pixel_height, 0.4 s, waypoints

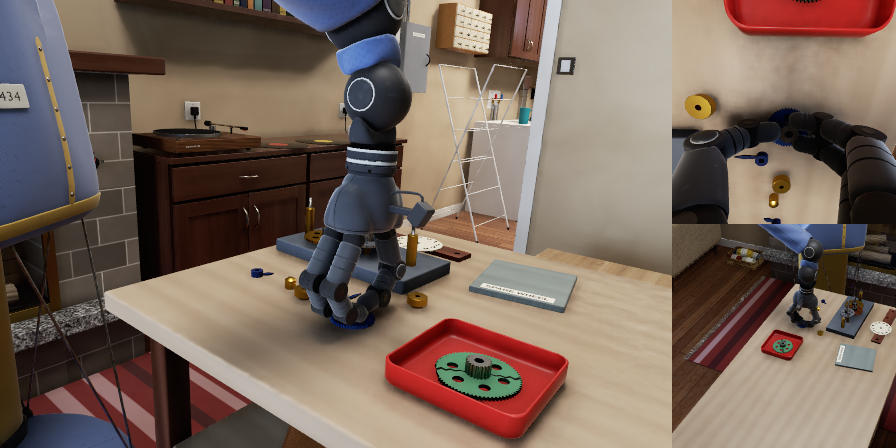R 37 269 580, -4 100 -5, -69 -6 -72, 10, tips 0 -15 157, 15 15 158, -15 21 160. Camera 278, 1 26 97, 100 -4 0

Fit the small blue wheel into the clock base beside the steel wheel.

R362283042500500500490t500506497i500498499m500492497
